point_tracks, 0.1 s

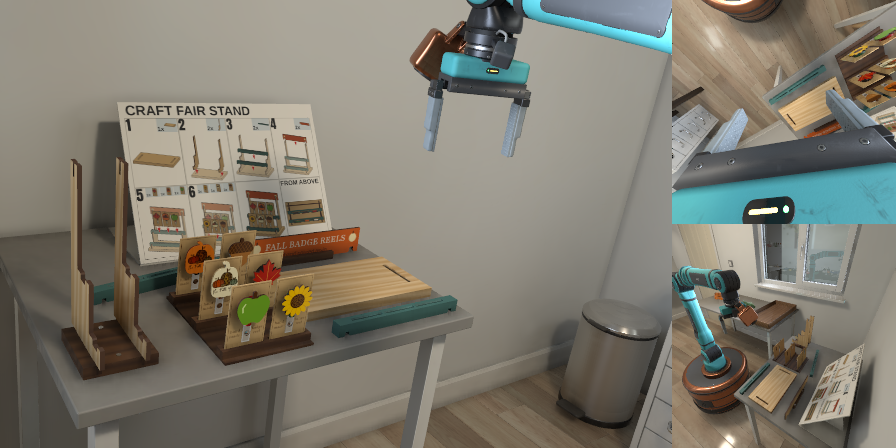R 189 -112 946, -13 93 33, -97 -4 -25, 110. Camera 518, 13 -93 -33
0: (486.0, 57.3, 0.906)
1: (510.3, 146.8, 0.962)
2: (426.0, 140.3, 0.930)

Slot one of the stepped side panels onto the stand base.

0: (486.0, 57.3, 0.906)
1: (497.7, 145.8, 0.957)
2: (439.3, 141.3, 0.935)
